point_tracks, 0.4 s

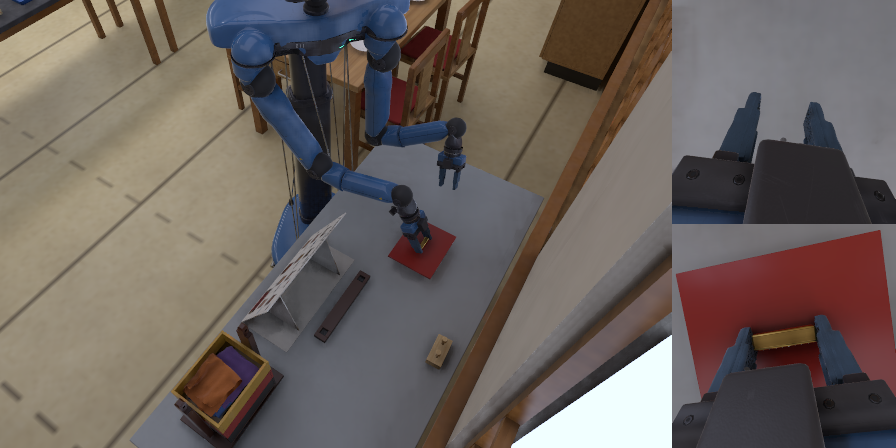R 312 69 1736, 42 73 55, -56 68 -48, 59. L 434 -153 1862, -1 87 48, -82 -28 49, 45. Base. Camera 1531, 0 -58 -82
0: (410.9, 217.6, 1.670)
1: (427.0, 234.5, 1.755)
2: (416.7, 249.9, 1.716)
10: (451.3, 153.9, 1.804)
11: (439.6, 181.2, 1.878)
12: (455.4, 185.3, 1.846)
base: (0.000, 0.000, 0.000)

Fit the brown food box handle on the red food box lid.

0: (395.9, 209.5, 1.688)
1: (412.0, 227.6, 1.770)
2: (402.7, 240.8, 1.736)
10: (451.1, 153.8, 1.804)
11: (439.4, 181.1, 1.879)
12: (455.2, 185.2, 1.846)
